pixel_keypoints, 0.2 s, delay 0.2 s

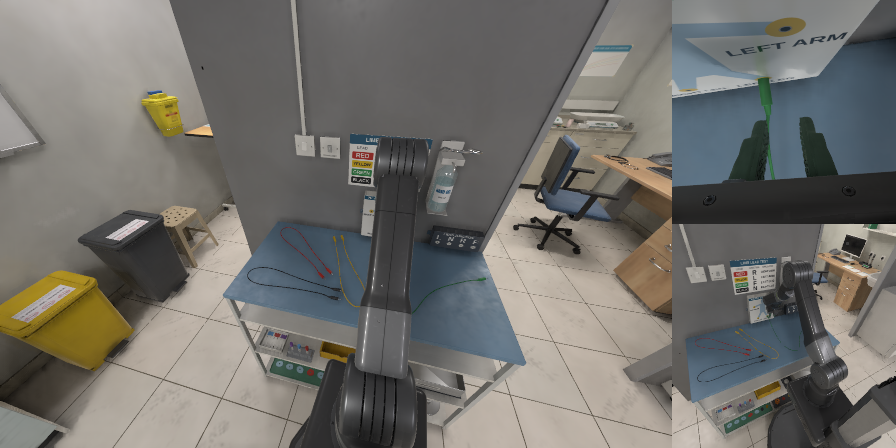R 266 47 995, 11 52 85, 96 18 -23, 27. Base. Camera 737, 0 -80 -60

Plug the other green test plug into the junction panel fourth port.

R578504446569528445580533435 B500500500
